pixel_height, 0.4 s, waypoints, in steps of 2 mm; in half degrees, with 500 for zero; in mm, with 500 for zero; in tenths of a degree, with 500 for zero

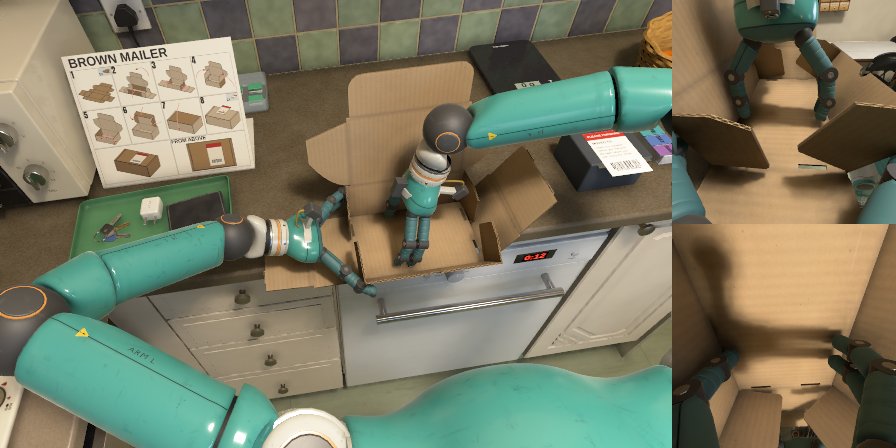R 80 651 483, -26 96 -7, 16 -3 -99, 97, tips 0 -58 146, 12 58 147, -12 56 146. L 20 636 466, 92 34 21, 19 8 -98, 126, tips 0 103 125, 12 -103 128, -12 -100 130. Base. Camera 1617, -4 79 62, 100 5 0

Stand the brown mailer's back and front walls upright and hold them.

R397236476499500500481t500510500i500493501m500493501 L366234496495502500499t500499501i500503502m500498498 B500500500
